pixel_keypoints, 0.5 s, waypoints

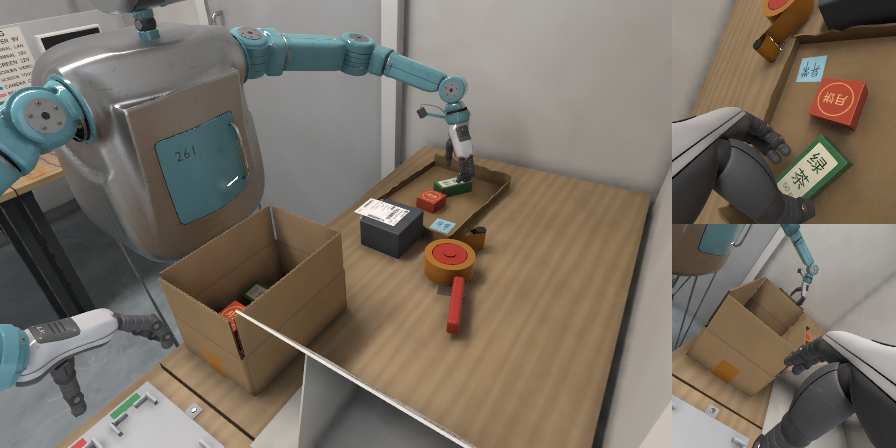R -275 186 534, 17 71 68, 66 -60 46, 96, tips 15 -12 123, 21 106 124, 4 106 125. L 336 -151 1180, 5 61 79, -33 -74 59, 54, tips 15 -12 124, 21 -81 125, 4 -82 125. Base. Camera 645, -6 -82 -57

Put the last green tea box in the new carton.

R228637500t500500500i500500500m500500500 L623393522609425522623454519t500500500i500500500m500501500 B500500500
